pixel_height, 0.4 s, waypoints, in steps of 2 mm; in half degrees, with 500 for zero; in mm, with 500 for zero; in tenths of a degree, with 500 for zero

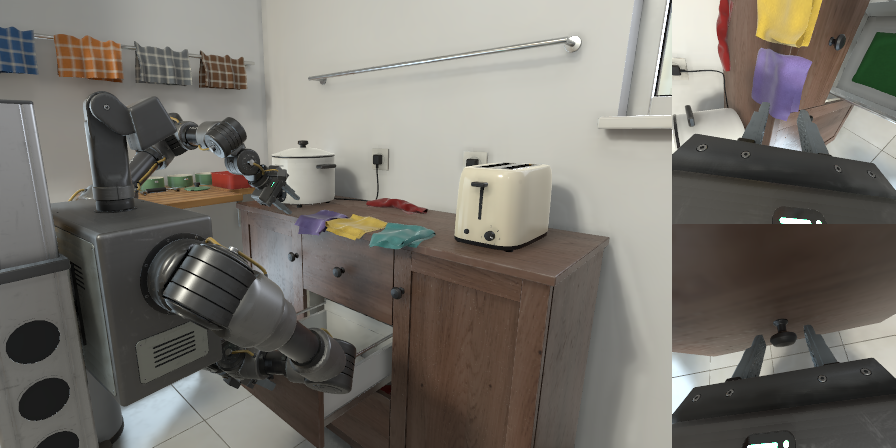R -202 658 961, 51 71 49, 69 1 -72, 54. L -137 212 1189, 55 65 53, -46 76 -45, 40. Base. Camera 1080, 0 23 97, 100 1 0

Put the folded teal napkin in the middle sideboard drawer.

R261349257 L290203433
